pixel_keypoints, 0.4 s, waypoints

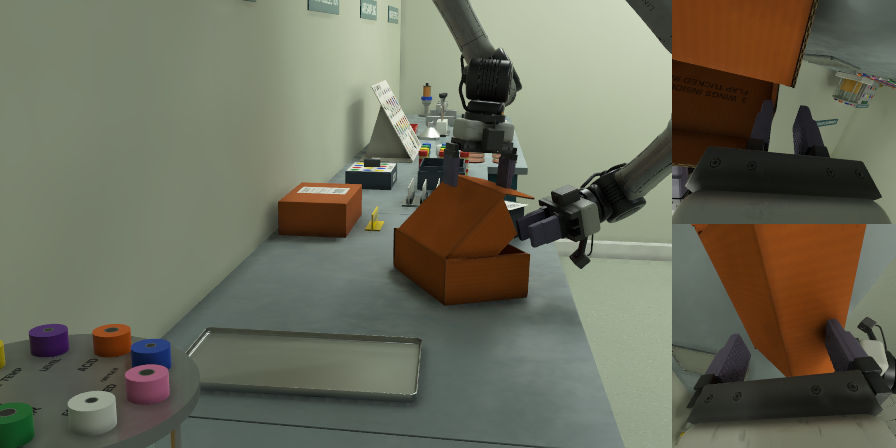R 250 -79 1403, -8 98 20, 95 2 30, 94. L 325 12 1325, -91 35 -22, 33 28 -90, 28. Base. Camera 432, 0 -97 -23

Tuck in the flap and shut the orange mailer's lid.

R648331500611431500667434499 L760445459720527454688497492 B500500500
